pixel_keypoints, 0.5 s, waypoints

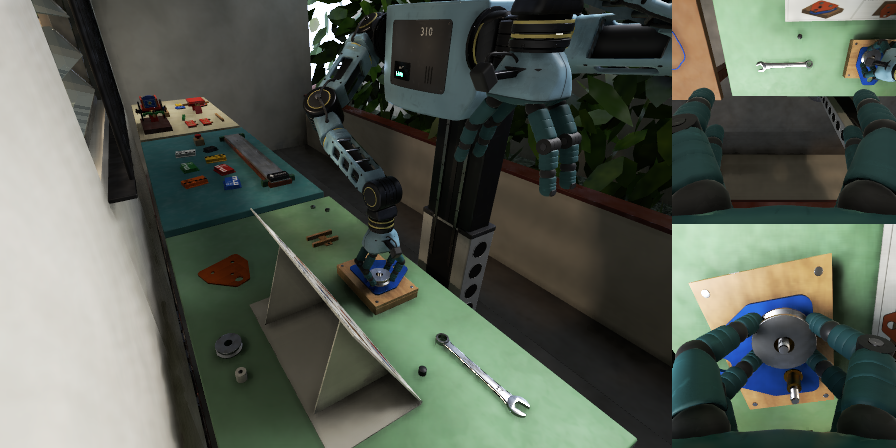R 109 127 883, 3 88 47, -94 18 -27, 34, tips 19 -25 130, 19 26 131, -19 27 131, -19 -26 131. L 225 -78 458, 2 86 50, -48 -43 76, 112, tips 19 66 131, 19 -66 131, -19 -66 131, -19 66 131. Base. Camera 620, -2 -86 -50

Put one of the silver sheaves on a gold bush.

R545519502549575504535582509t499508498i500486496m500484496r500515496 L695259500 B500500500
